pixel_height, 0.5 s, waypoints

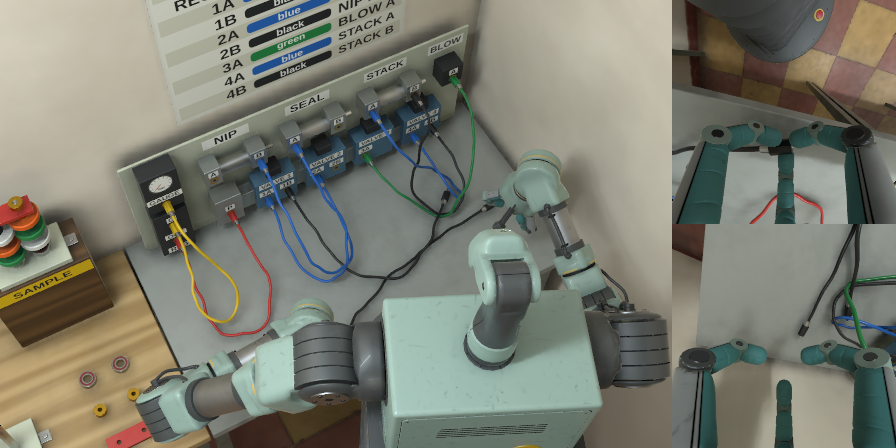R 360 1650 1019, -1 95 31, -39 -29 88, 41, tips 0 -29 132, 24 14 133, -25 14 132. L -58 1731 683, -1 100 2, -30 2 -95, 14, tips 0 15 129, 12 -5 131, -15 -6 131. Base. Camera 1761, -1 86 51, 100 1 0

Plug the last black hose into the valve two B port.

R512205110500500500501t500500500i500500500m500500500 L308376029498502499486t500496498i490499495m513506492 B500500500
